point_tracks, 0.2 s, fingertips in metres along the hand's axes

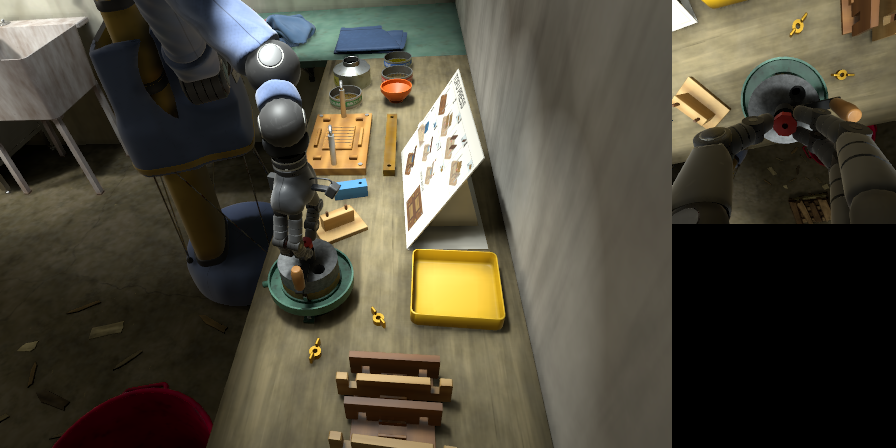R -61 33 909, 9 74 67, -39 64 -66, 24, tips 0 -24 177, 15 21 177, -15 23 177. Base. Camera 796, -9 -74 -67
0: (294.9, 192.4, 0.829)
1: (308.7, 232.6, 0.923)
2: (299.0, 247.3, 0.895)
3 thumb: (0.000, -0.024, 0.177)
4 index: (0.015, 0.021, 0.177)
5 middle: (-0.015, 0.023, 0.177)
base: (0.000, 0.000, 0.000)

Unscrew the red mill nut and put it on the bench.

0: (295.7, 192.7, 0.829)
1: (312.4, 232.4, 0.924)
2: (296.4, 248.0, 0.895)
3 thumb: (0.000, -0.028, 0.176)
4 index: (0.015, 0.026, 0.177)
5 middle: (-0.015, 0.028, 0.177)
